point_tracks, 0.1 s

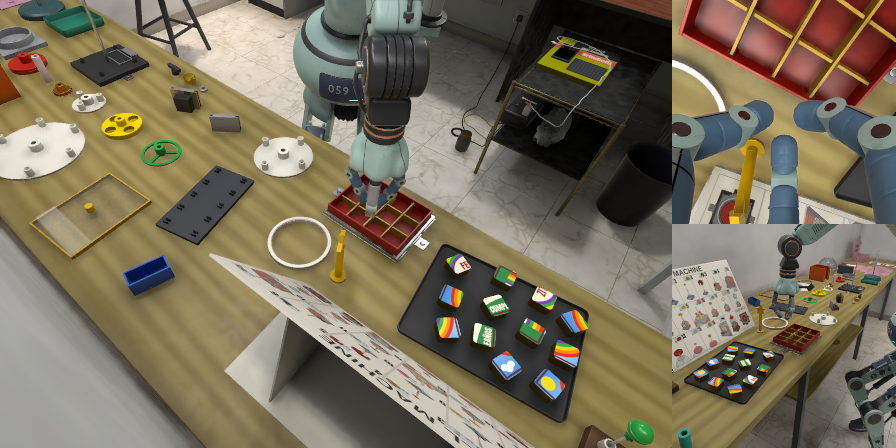R 63 -39 690, -4 63 78, 77 51 -37, 16, tips 0 -16 146, 14 8 147, -14 8 147. Base. Camera 609, 4 -63 -78
0: (379.5, 147.4, 0.596)
1: (362.5, 195.6, 0.696)
2: (379.1, 205.7, 0.683)
3: (0.000, -0.016, 0.146)
4: (0.014, 0.008, 0.147)
5: (-0.014, 0.008, 0.147)
base: (0.000, 0.000, 0.000)

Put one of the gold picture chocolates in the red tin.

0: (380.0, 148.0, 0.596)
1: (362.9, 196.1, 0.696)
2: (379.4, 206.1, 0.683)
base: (0.013, 0.019, 0.000)
